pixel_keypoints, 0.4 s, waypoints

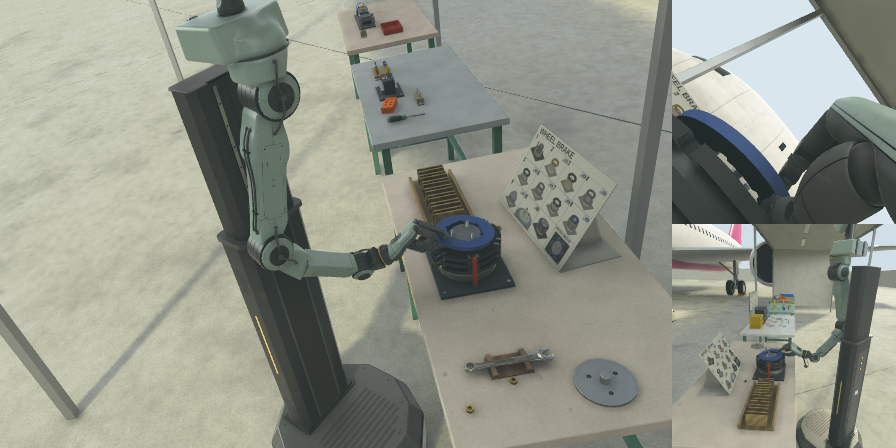R 322 49 1615, 98 17 -3, 15 -92 -36, 0, tips 24 41 149, 22 66 149, 8 54 75, -13 52 68. Base. Camera 1156, -19 -81 -56

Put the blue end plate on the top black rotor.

R566512499604530501606517499t500500500i500500500m500500501r500500500 B500500500
